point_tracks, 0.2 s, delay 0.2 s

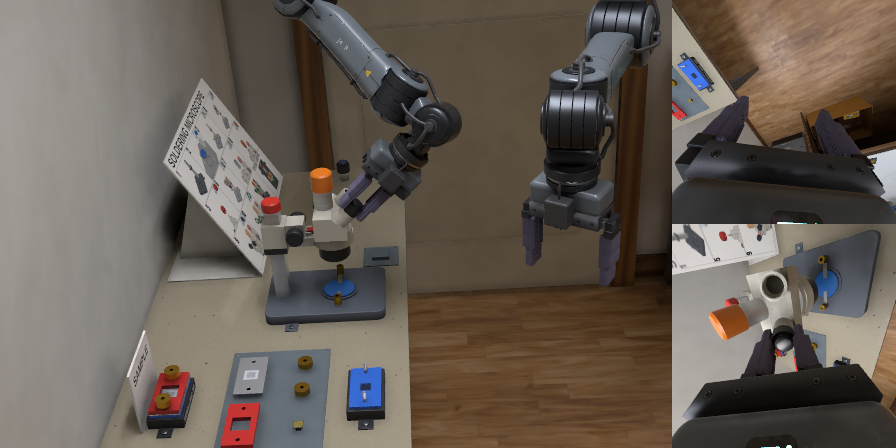R 32 -31 1693, -65 64 41, 76 58 29, 28. L 310 52 1291, 10 86 49, 79 23 -56, 94. Base. Camera 1027, -10 -86 -49
0: (400.1, 158.9, 1.643)
1: (343.0, 197.0, 1.685)
2: (364.0, 213.2, 1.700)
10: (570.6, 182.3, 1.232)
11: (609.6, 273.6, 1.259)
12: (529.6, 251.7, 1.323)
base: (0.000, 0.000, 0.000)

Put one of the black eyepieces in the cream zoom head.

0: (400.2, 158.7, 1.644)
1: (339.7, 194.3, 1.683)
2: (367.3, 215.6, 1.702)
10: (570.3, 182.1, 1.232)
11: (609.3, 273.4, 1.259)
12: (529.3, 251.5, 1.323)
base: (0.000, 0.000, 0.001)
